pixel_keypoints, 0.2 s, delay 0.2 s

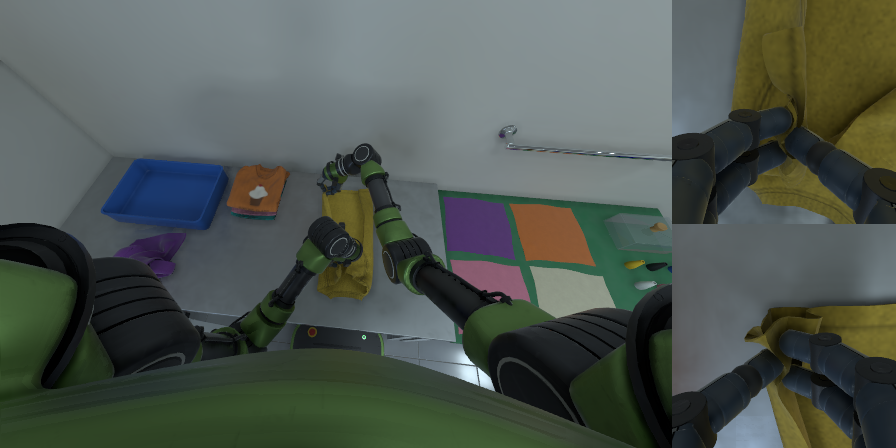R -35 -135 909, -30 37 88, 95 17 25, 0, tips 0 -8 146, 12 6 147, -12 5 146. L 2 120 746, -22 39 89, 97 4 23, 0, tips 0 8 145, 12 -4 146, -12 -5 147. Base. Head 5 62. Camera 784, 0 -47 -88

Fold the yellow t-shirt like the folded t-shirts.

R503422500490447497495448498t500517492i500487494m500489495 L519543525511558521505558521t500484492i500511495m500512494 B500500500
